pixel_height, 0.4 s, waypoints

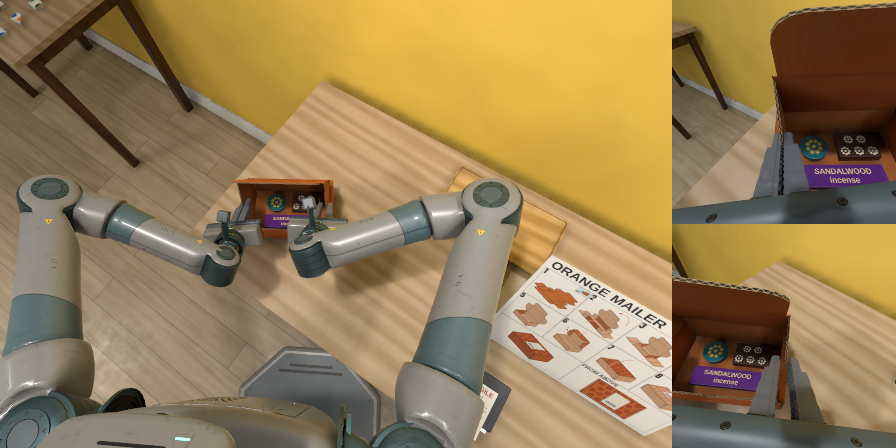R -63 890 397, 5 71 70, 100 0 -7, 14. L -277 924 428, -1 58 82, 100 -7 6, 2. Base. Camera 1042, -4 93 37, 100 4 0

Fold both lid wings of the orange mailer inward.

R329202233457461499505 L244204117500510505498 B500500500
